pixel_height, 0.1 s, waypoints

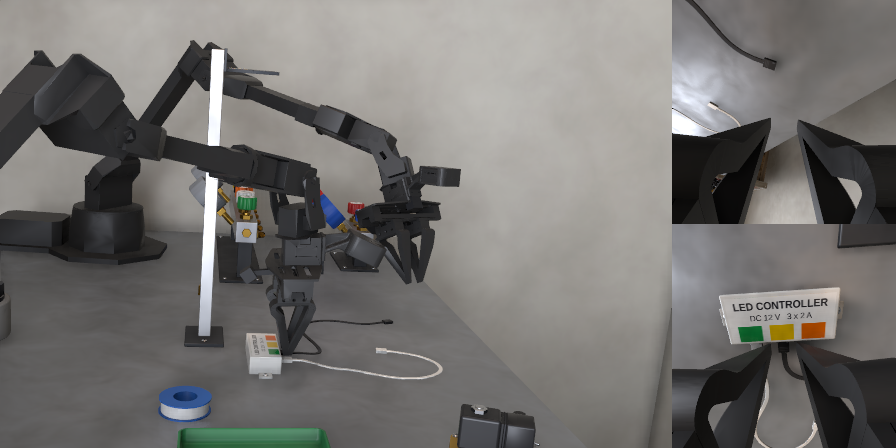R -31 336 922, 4 100 1, -16 0 99, 23. L 137 285 1105, 29 88 -38, 72 6 69, 24. Camera 361, 2 19 98, 100 -8 0

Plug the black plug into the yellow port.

R290332038500499499500 L413273077500501500500
